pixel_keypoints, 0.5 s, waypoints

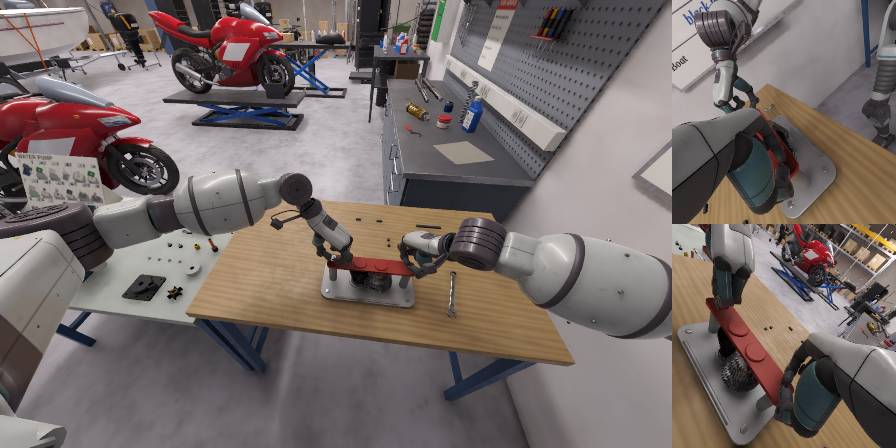R 222 129 669, 1 72 69, -33 -65 68, 0, tips 24 44 133, 28 71 136, 9 56 79. L -7 110 687, 0 71 70, -93 -25 26, 0, tips 24 -42 134, 27 -70 136, 9 -55 79. Base. Camera 671, 0 -72 -70

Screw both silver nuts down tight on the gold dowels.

R584524498573568500574560498t501507497i501492496m500499501 L497512499497550500498554497t502491495i501508496m500500500 B500500500
